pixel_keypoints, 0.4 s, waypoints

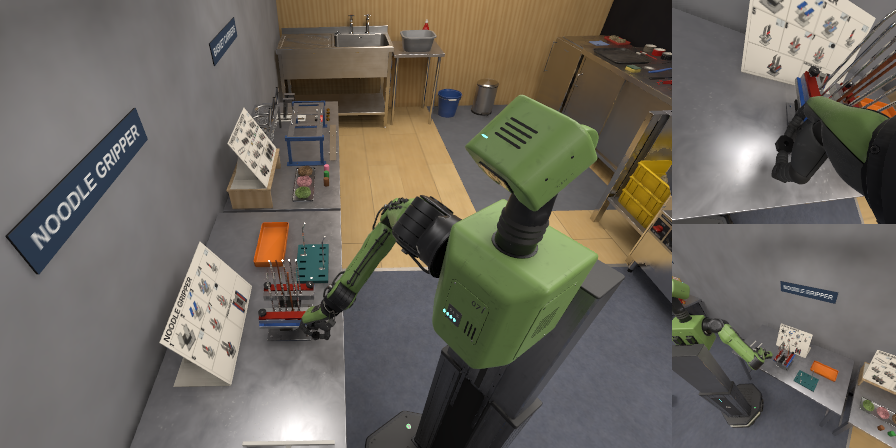R -64 371 1212, 10 86 50, -91 -13 40, 13, tips 17 27 107, 18 65 108, 7 44 65, -10 42 58. Base. Camera 1973, -2 -76 -65

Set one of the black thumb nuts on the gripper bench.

R483653522490690529484690519t500502498i501495498m500500501r500500500 B500500500
